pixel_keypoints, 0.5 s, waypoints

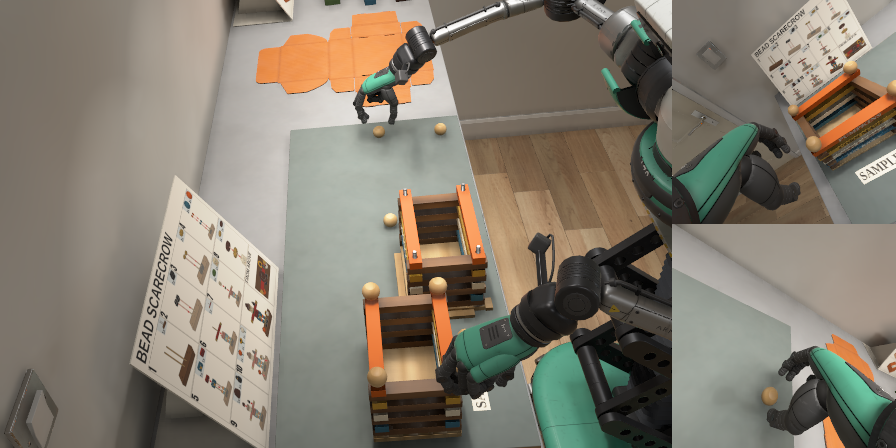R 101 -255 1730, 9 74 66, -94 -15 29, 50, tips 15 14 125, 24 79 125, 6 79 126, -10 40 66, -21 39 60. L 196 214 985, 10 73 68, 100 -9 -5, 44, tips 15 -17 125, 24 -76 125, 6 -77 125, -10 -40 66, -22 -39 59. Base. Camera 1886, -10 -74 -67

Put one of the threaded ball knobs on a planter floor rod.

R539292512552358513531354510t500509500i500492500m500490500r500500500l500500499 L645649500664729500618734500t500501500i500500500m500500500r500500500l500500500
